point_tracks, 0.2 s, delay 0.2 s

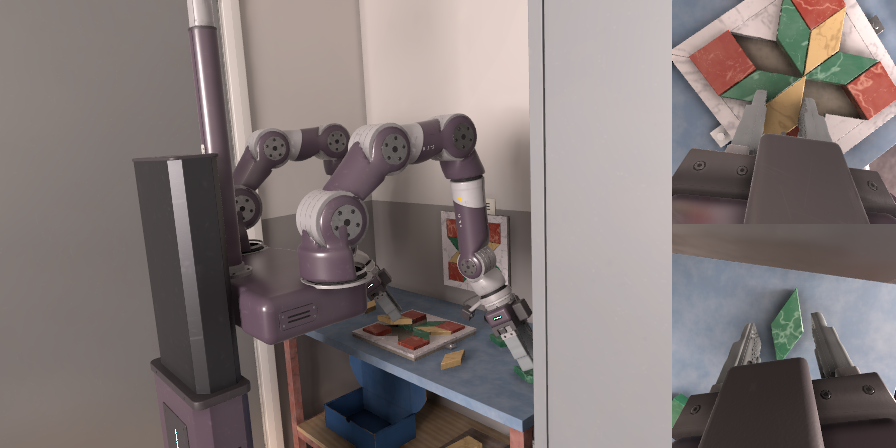R 403 275 1073, 47 87 -13, -56 18 -81, 56. L 158 235 1378, 60 80 6, -13 17 -98, 37. Base. Camera 527, -8 -98 -16
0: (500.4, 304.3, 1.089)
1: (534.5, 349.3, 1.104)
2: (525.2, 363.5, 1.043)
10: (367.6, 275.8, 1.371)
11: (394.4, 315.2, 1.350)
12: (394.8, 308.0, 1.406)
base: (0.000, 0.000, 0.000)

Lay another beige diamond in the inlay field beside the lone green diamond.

0: (503.1, 308.5, 1.087)
1: (537.2, 353.7, 1.101)
2: (527.8, 368.2, 1.040)
10: (368.3, 278.6, 1.371)
11: (394.9, 317.6, 1.356)
12: (395.4, 311.5, 1.401)
